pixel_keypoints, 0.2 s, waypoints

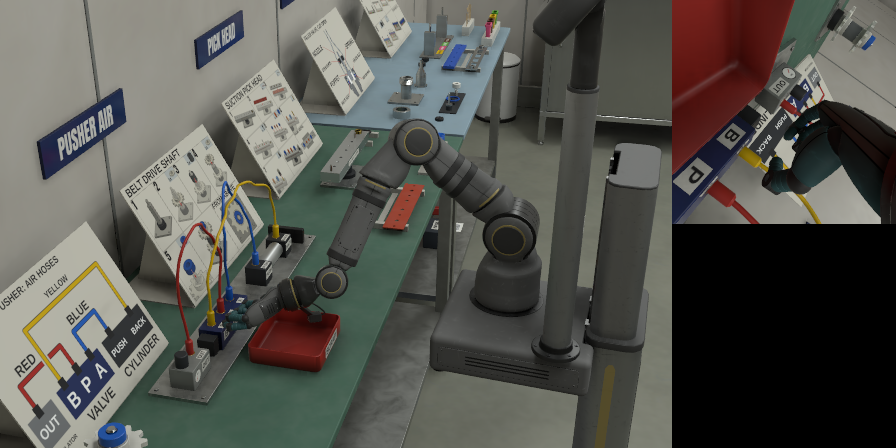R -210 179 1834, -81 5 59, -51 45 -74, 15, tips 14 20 91, 14 59 91, 6 36 62. Camera 1058, -2 -90 -44

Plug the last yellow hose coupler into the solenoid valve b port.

R466631477422625477414636479t500500500i500501500m500500500
